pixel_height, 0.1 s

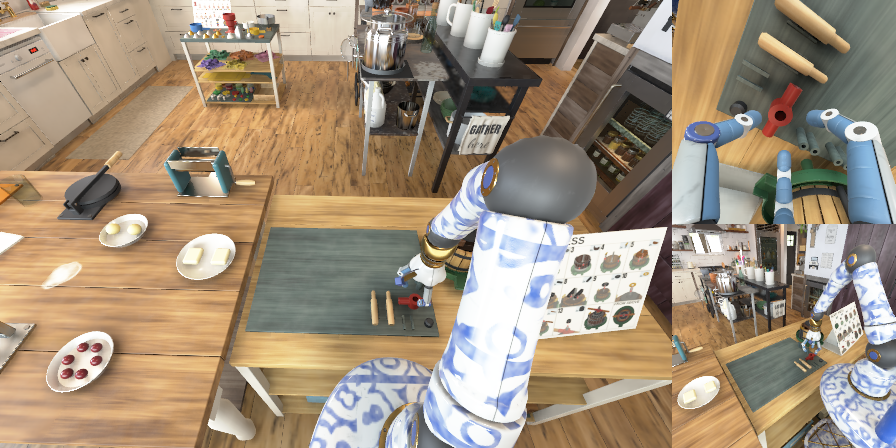R 232 715 405, -1 100 1, 3 -1 100, 58, tips 0 -37 146, 33 19 146, -32 19 147. Base. Camera 795, 0 74 68, 100 0 0

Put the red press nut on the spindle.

R416292063500500499501t500500500i500500500m500500500
